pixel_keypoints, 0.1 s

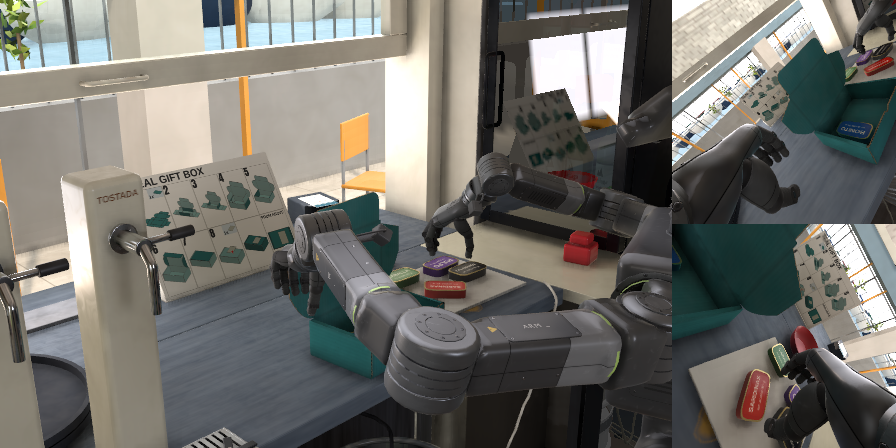R 258 61 1767, 13 86 50, -91 -9 40, 66, tips 15 6 124, 21 88 126, 4 88 125, -13 88 122, -27 90 109. L -49 124 1323, -7 84 53, 32 52 -79, 41, tips 15 -18 124, 21 -75 125, 4 -75 125, -13 -75 122, -28 -78 109. Base. Camera 729, -2 -95 -31

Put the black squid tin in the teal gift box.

R615460530639532524602523532t500500500i500500500m500500500r500500500l500499500 L473519500475623502465593498t500500499i500500500m500500500r500500500l500500500 B500500500
